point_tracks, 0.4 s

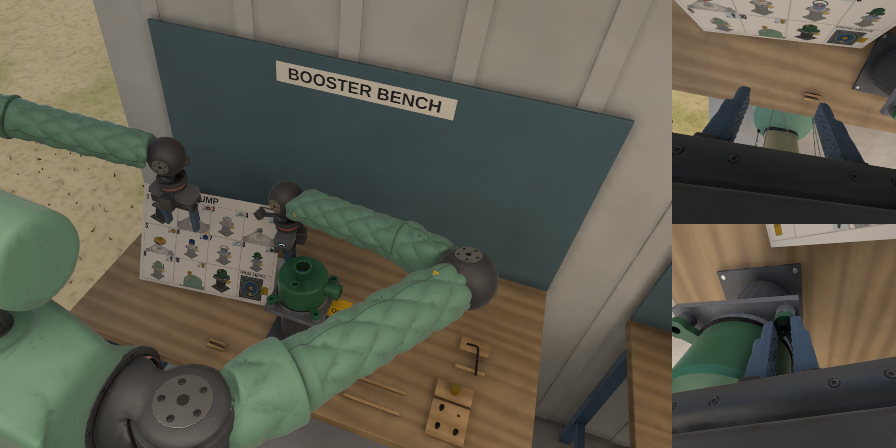R -122 99 1402, 0 78 63, 22 -62 76, 15. L -390 -4 1320, -4 71 70, 94 27 -22, 68. Base. Camera 1997, 4 -71 -70
0: (287.3, 225.4, 1.326)
1: (287.9, 264.2, 1.389)
2: (291.7, 255.4, 1.415)
10: (172.7, 185.2, 1.236)
11: (196.6, 226.0, 1.310)
12: (166.3, 216.7, 1.330)
base: (0.000, 0.000, 0.000)

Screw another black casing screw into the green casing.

0: (287.5, 223.4, 1.322)
1: (287.6, 263.8, 1.380)
2: (292.5, 252.5, 1.415)
10: (173.0, 185.3, 1.236)
11: (196.8, 226.0, 1.310)
12: (166.5, 216.7, 1.330)
